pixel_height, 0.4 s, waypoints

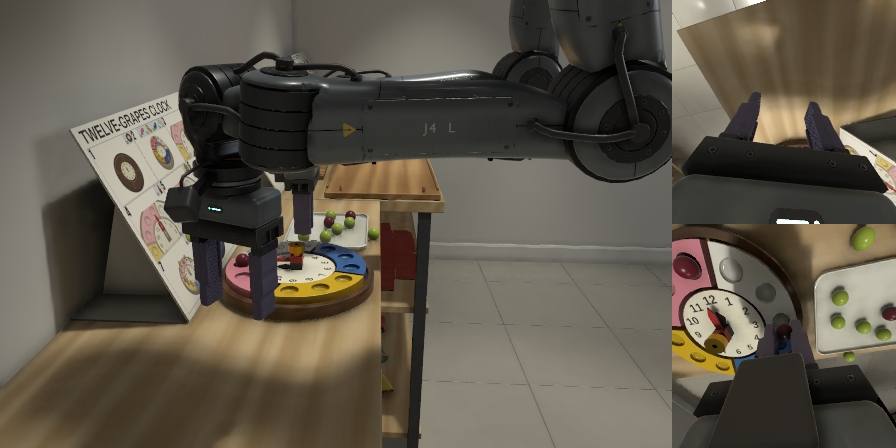R -56 331 948, 0 100 1, 7 -1 100, 21. L -107 280 562, 0 100 0, -88 0 47, 59. Base. Camera 403, 0 33 94, 100 0 0

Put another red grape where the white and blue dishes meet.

R303226068499502500498 L237297122500501501500 B500500500
